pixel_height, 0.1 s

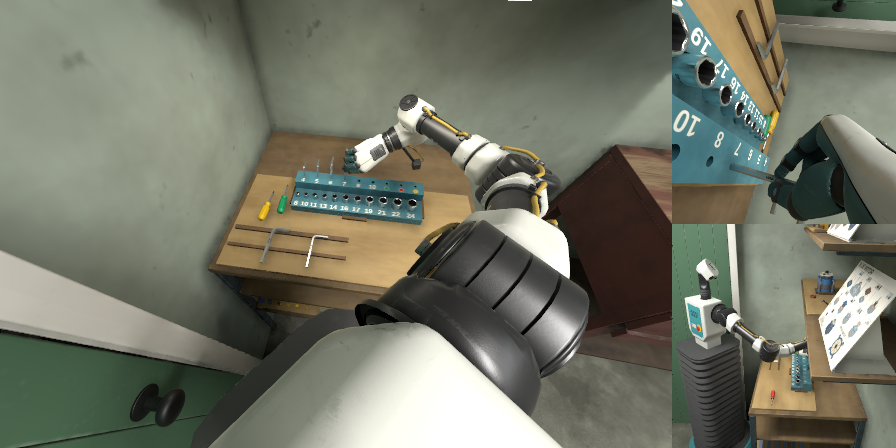R 33 527 582, -67 60 44, -55 0 -83, 0, tips 15 38 124, 16 57 125, 6 45 67, -10 42 59, -22 40 54. Base. Head -43 55. Camera 658, 0 82 57, 100 0 0

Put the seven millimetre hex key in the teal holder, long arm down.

R346165129500500500500t500504499i500497499m500499501r500500501l501500500 B500500500 E500499
